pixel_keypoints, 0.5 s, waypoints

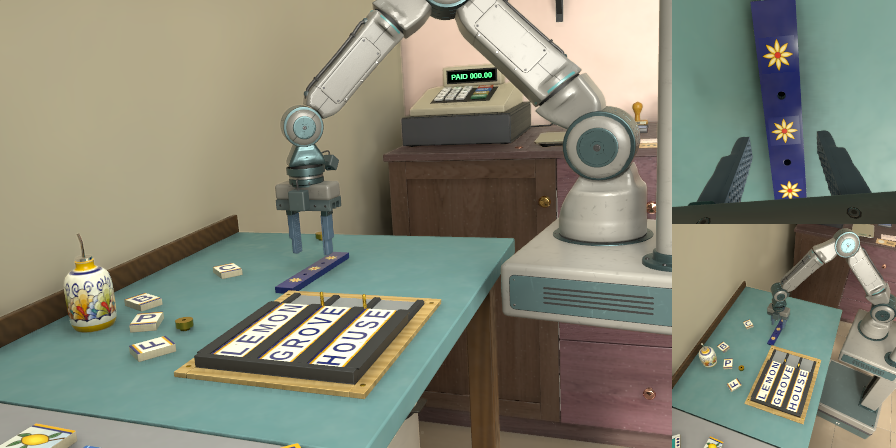R -43 42 1374, 8 97 22, 90 3 -44, 53. Base. Camera 398, -8 -97 -22

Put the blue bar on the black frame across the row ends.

R472463504460556504494560504 B500500500
